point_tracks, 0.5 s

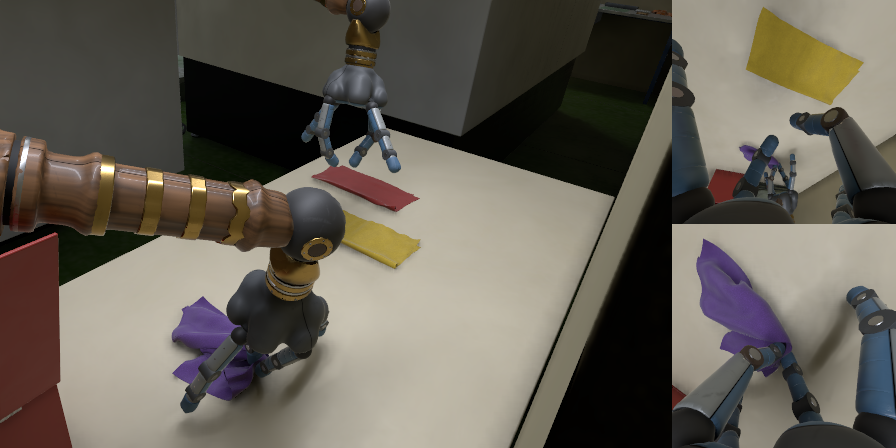R -109 201 756, -28 71 65, 64 64 -43, 0, tips 0 -11 182, 115 0 177, 0 7 182, -115 0 177. L 17 -132 1046, -15 95 27, 80 -4 60, 30, tips 0 25 179, 146 0 158, 0 -25 179, -146 0 158. Base. Camera 598, 9 -86 -50
0: (277.2, 311.3, 0.678)
1: (256.0, 355.6, 0.760)
2: (263.9, 365.9, 0.752)
3: (0.000, -0.011, 0.182)
4: (0.115, 0.000, 0.177)
5: (0.000, 0.007, 0.182)
6: (-0.115, 0.000, 0.177)
10: (353.3, 96.8, 1.013)
11: (353.2, 157.7, 1.061)
12: (333.6, 156.9, 1.031)
13: (0.000, 0.025, 0.179)
14: (0.146, 0.000, 0.158)
15: (0.000, -0.025, 0.179)
16: (-0.146, 0.000, 0.158)
base: (0.000, 0.000, 0.000)

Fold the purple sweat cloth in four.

0: (277.5, 311.1, 0.679)
1: (256.3, 355.5, 0.760)
2: (264.3, 365.8, 0.752)
3: (0.000, 0.017, 0.164)
5: (0.000, -0.033, 0.155)
10: (312.2, 98.9, 0.941)
11: (315.3, 162.3, 0.999)
12: (293.0, 163.2, 0.970)
